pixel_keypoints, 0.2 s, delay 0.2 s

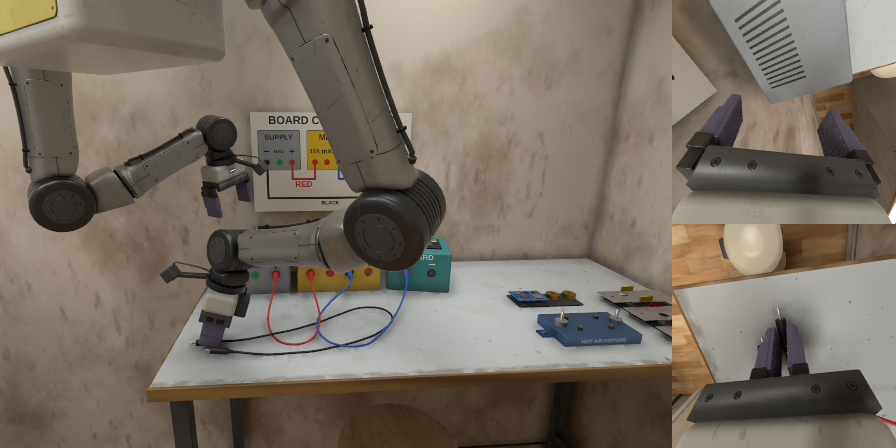R -228 206 714, -31 93 21, -13 -26 96, 11. L -257 -49 946, 6 90 42, -48 40 -78, 94. Base. Camera 402, 0 -97 -26

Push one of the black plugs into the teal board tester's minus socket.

R394564495377657502379649488 B500500500
